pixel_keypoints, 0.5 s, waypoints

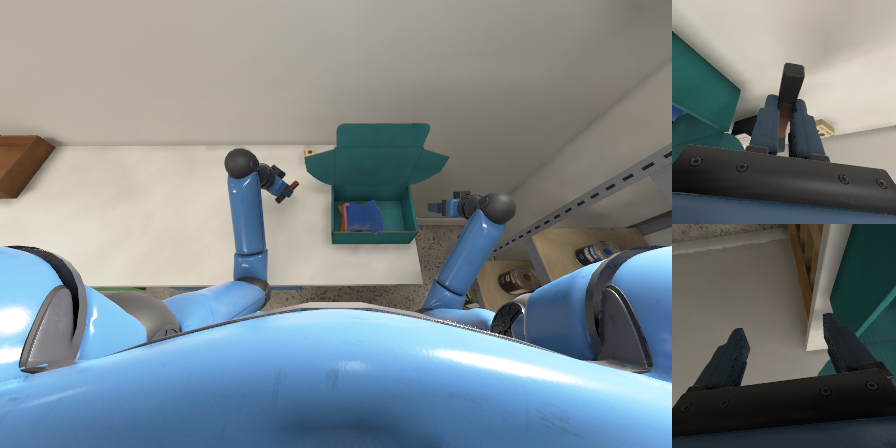R 357 -58 739, -5 -10 99, -100 8 -4, 80. L -166 -110 745, 26 14 96, -76 -58 29, 16. Base. Head 0 63. Camera 752, 0 -46 -89

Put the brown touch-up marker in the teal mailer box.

R629474500 L445447458457457466463462473 B500500500
